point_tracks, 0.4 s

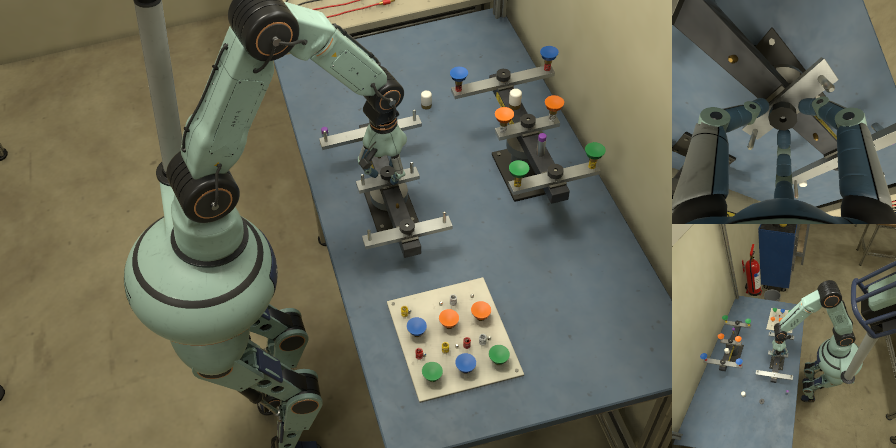R 116 -120 1979, 10 62 78, -51 -64 57, 40, tips 0 -28 147, 24 14 147, -24 14 146. Base. Camera 1597, -9 -62 -78
0: (383.4, 133.2, 1.885)
1: (393.3, 178.2, 1.962)
2: (379.0, 162.1, 1.996)
3: (0.000, -0.028, 0.147)
4: (0.024, 0.014, 0.147)
5: (-0.024, 0.014, 0.146)
base: (0.000, 0.000, 0.000)

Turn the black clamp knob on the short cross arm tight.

0: (383.3, 133.1, 1.885)
1: (399.3, 170.8, 1.973)
2: (373.2, 169.4, 1.984)
4: (0.023, 0.014, 0.146)
